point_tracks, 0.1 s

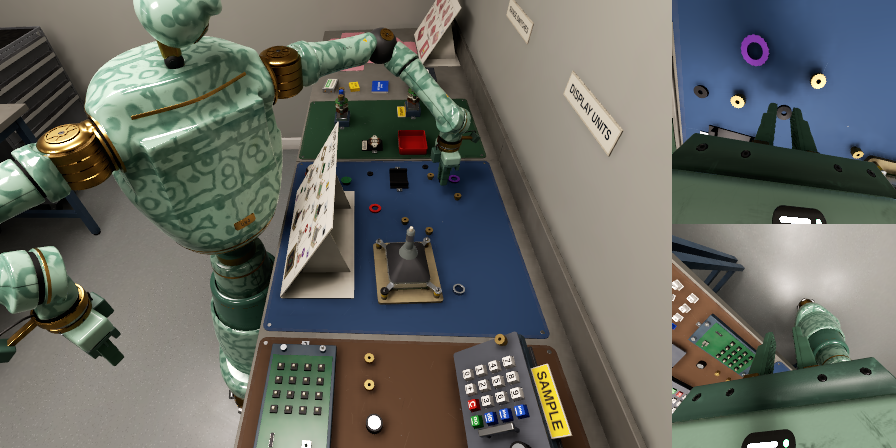R -384 216 651, 5 70 71, -87 -32 38, 25. L 338 -144 1225, 6 69 72, 7 71 -70, 20. Base. Camera 848, -5 -70 -71
0: (68.5, 313.6, 0.565)
1: (115.9, 357.6, 0.642)
2: (98.8, 345.5, 0.660)
10: (447.4, 145.9, 1.138)
11: (443.2, 181.7, 1.211)
12: (439.9, 173.7, 1.239)
base: (0.000, 0.000, 0.000)

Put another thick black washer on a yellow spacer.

0: (68.4, 313.9, 0.565)
1: (115.9, 357.8, 0.642)
2: (98.7, 345.8, 0.659)
10: (447.0, 154.7, 1.102)
11: (442.5, 190.5, 1.175)
12: (439.8, 183.2, 1.199)
